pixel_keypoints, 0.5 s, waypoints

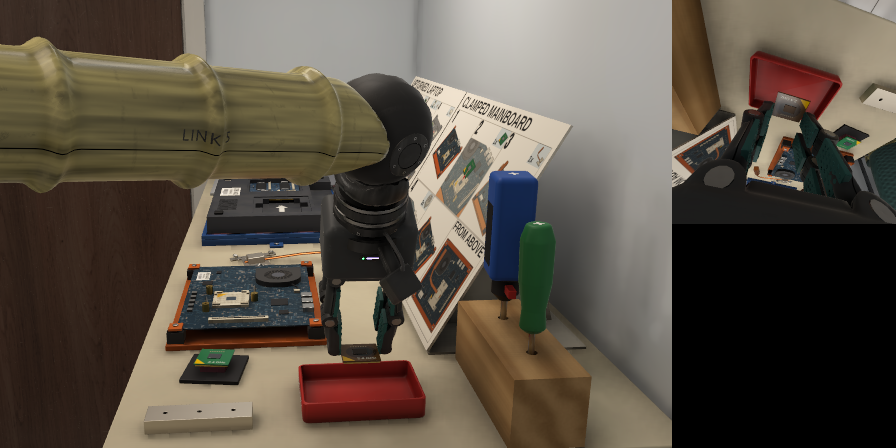R 22 100 719, -4 76 65, -100 1 -8, 37. Base. Camera 365, 0 -97 -26

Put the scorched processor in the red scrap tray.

R529529507546660505494662505 B500500500
